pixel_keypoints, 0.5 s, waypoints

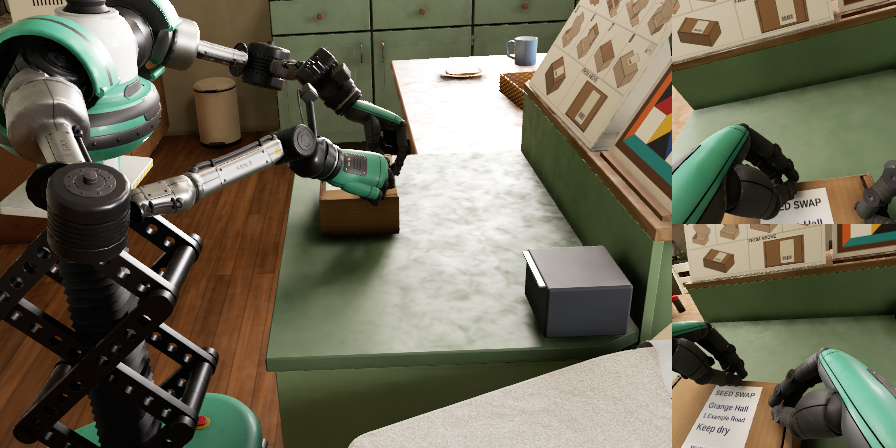R 59 -66 1287, 13 33 93, 99 0 -13, 0, tips 15 43 124, 24 52 125, 7 51 124, -10 41 60, -21 40 54. L 100 -99 1361, 16 99 5, -96 16 -21, 0, tips 16 -43 123, 24 -53 125, 5 -46 121, -10 -41 60, -21 -40 55. Base. Camera 567, -5 -91 -42

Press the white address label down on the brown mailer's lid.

R528404503528447502539447502t500504499i500498500m500500500r500500500l500500500 L534325497537425497550422497t499498500i499502499m499494504r500500499l500500499 B500500500
